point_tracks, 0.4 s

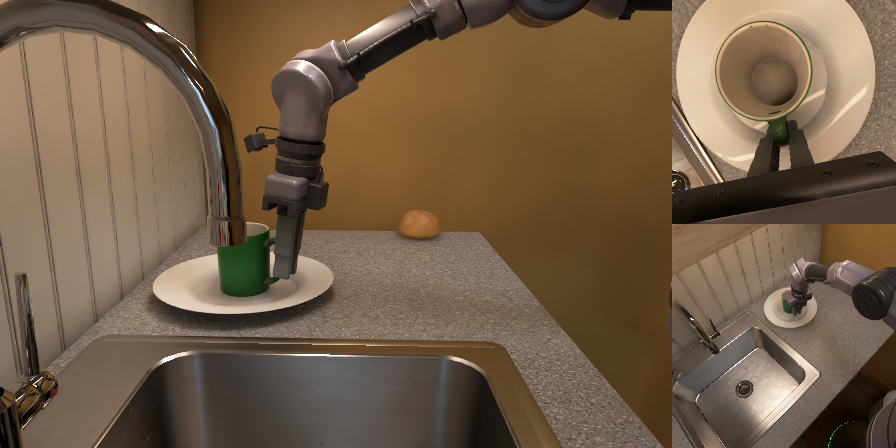R -75 64 786, -14 95 29, 31 -23 92, 14. Camera 306, 0 -97 -25
0: (294.0, 187.9, 0.752)
1: (279.8, 269.9, 0.771)
2: (288.8, 262.8, 0.802)

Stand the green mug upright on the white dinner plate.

0: (293.9, 188.5, 0.752)
1: (276.1, 273.3, 0.759)
2: (292.1, 260.8, 0.814)
